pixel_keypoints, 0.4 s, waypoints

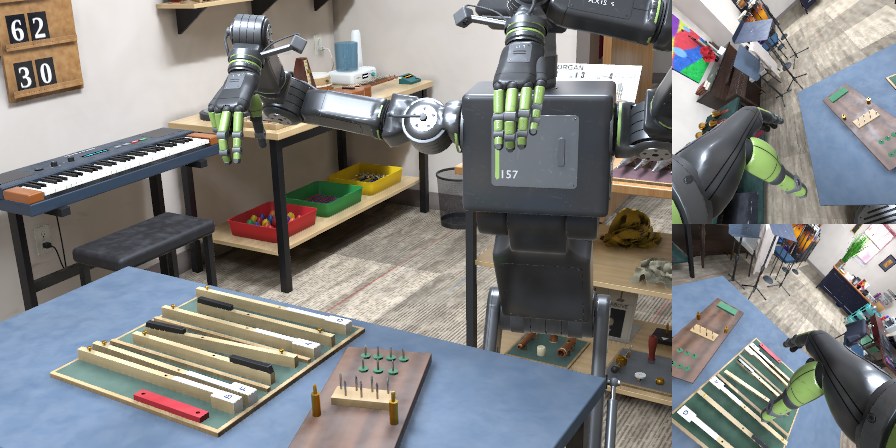R -158 -133 1550, 12 95 28, -37 30 -88, 96, tips 15 -12 123, 24 105 124, 6 106 125, -10 40 67, -22 39 60. L 267 -140 1339, 6 95 32, 32 -32 89, 96, tips 15 12 123, 21 -106 124, 4 -106 125, -13 -107 122, -28 -104 102. Base. Camera 1556, -5 -95 -32

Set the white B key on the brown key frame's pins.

R345401494385484484343513489t500500500i500500500m500500500r500500500l500500500 L671247500 B500500500
